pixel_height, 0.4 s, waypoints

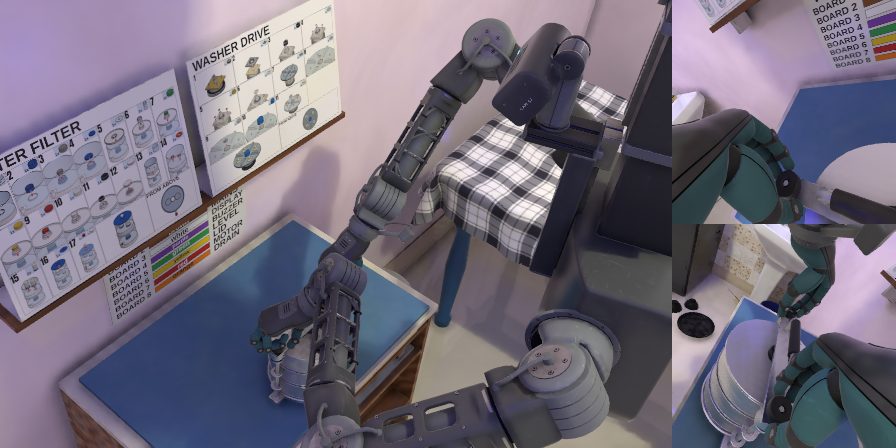R 87 1192 1067, 0 100 0, -79 0 -61, 31, tips 15 24 125, 24 70 125, 6 69 125, -10 40 66. L -32 1192 920, -1 100 0, 99 1 14, 30, tips 15 -24 124, 24 -69 125, 6 -70 125, -10 -40 66. Base. Camera 1390, 5 68 73, 100 -7 0

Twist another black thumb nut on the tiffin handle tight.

R339290198500503500490t500505500i500495500m500495500r500500500 L278343198499503499491t500495500i500504500m500505500r500500500 B500500500
